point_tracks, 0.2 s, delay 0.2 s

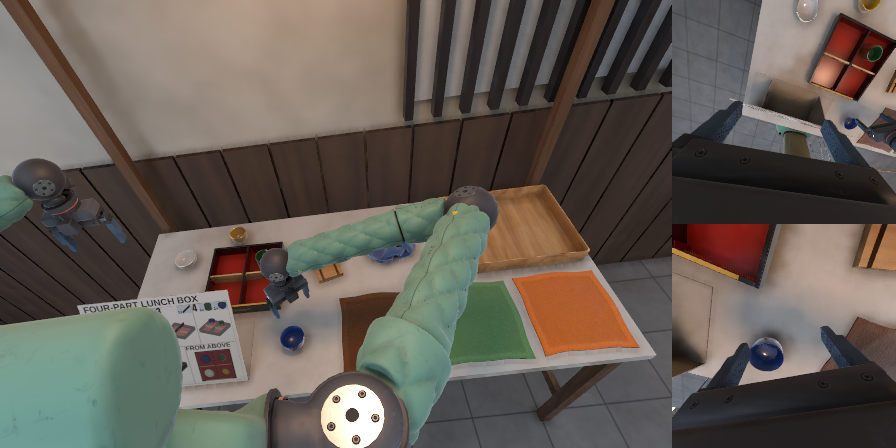R -136 246 1113, 11 66 74, 79 -51 34, 98. L -605 44 920, 11 67 74, 98 -19 3, 110. Base. Camera 1878, -10 -66 -74
0: (282.6, 281.7, 1.025)
1: (274.6, 314.4, 1.093)
2: (306.5, 292.0, 1.134)
10: (66.0, 207.6, 0.831)
11: (122.5, 235.6, 0.922)
12: (71.2, 245.4, 0.918)
base: (0.000, 0.000, 0.000)

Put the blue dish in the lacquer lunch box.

0: (280.5, 308.7, 0.990)
1: (273.4, 341.9, 1.056)
2: (304.4, 315.3, 1.102)
10: (66.0, 207.6, 0.832)
11: (122.4, 235.8, 0.922)
12: (71.2, 245.5, 0.918)
